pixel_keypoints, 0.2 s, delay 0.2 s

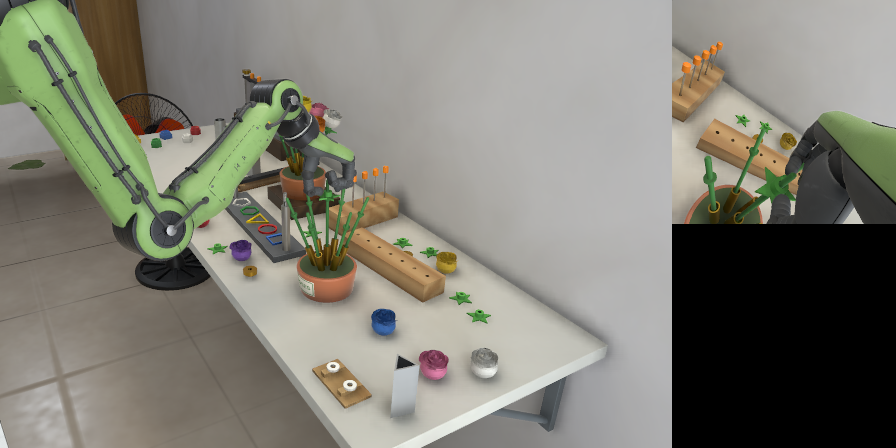R -13 -53 1103, 0 90 43, 88 -21 43, 12, tips 17 28 106, 17 66 107, 6 43 74, -10 40 66. Base. Camera 1492, 2 -89 -45

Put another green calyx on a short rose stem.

R492329472485428474504422475t500499500i500500500m500500499r500500499 B500500500
